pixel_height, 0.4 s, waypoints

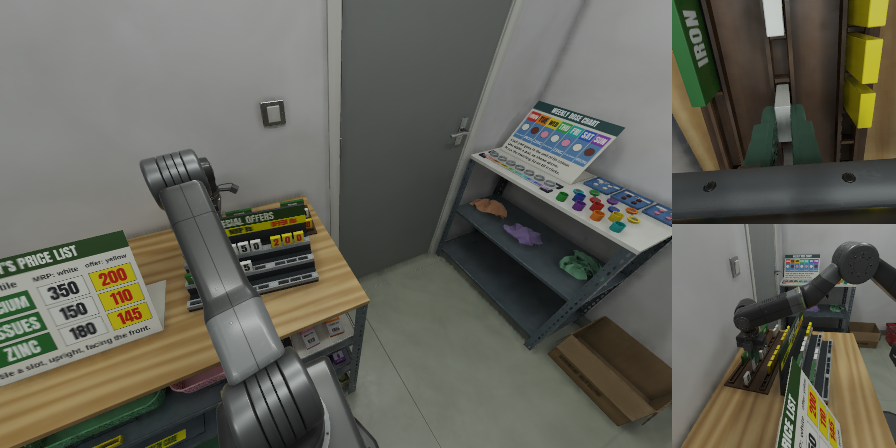R -435 666 758, 0 100 0, 29 0 -96, 11. Base. Camera 734, 0 66 75, 100 0 0

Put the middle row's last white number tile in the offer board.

R212198192500500500489 B500500500
